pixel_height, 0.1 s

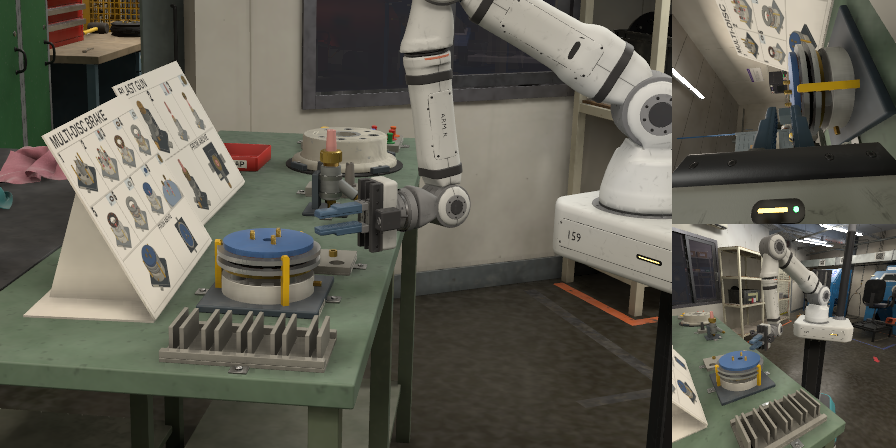R -11 439 1677, -87 2 -49, 1 100 2, 16. Base. Camera 545, 0 25 97, 100 -2 0

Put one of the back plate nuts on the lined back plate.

R325213118512483509514 B500500500
